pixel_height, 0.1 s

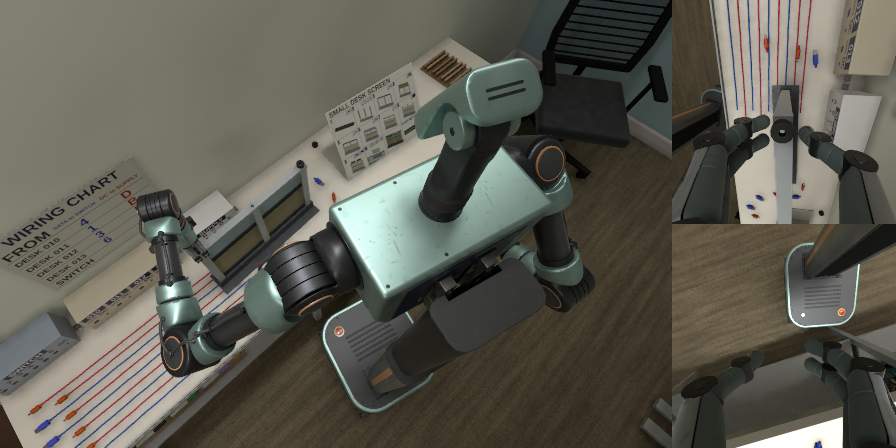R 351 1187 479, -1 100 -6, -89 -4 -46, 45, tips 0 -31 145, 12 30 146, -12 30 146. L -392 977 399, 2 100 -2, -68 3 74, 31, tips 0 25 146, 12 -23 147, -12 -24 147. Base. Camera 1271, 0 90 44, 100 0 0

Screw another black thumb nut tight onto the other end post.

R439249084500500500501t500500500i500500500m500500500 L194248293500445500500t500500500i500500500m500500500 B500500500
